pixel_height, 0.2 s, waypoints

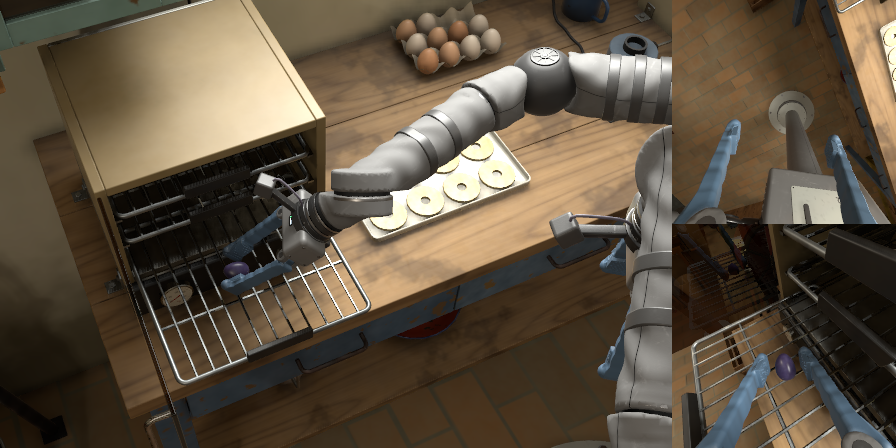R -136 1048 709, -73 68 -4, -5 0 100, 45. L 322 809 487, 0 100 0, 20 0 98, 124. Camera 1173, 1 80 60, 100 -1 0

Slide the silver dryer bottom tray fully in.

R234265131 L615315364
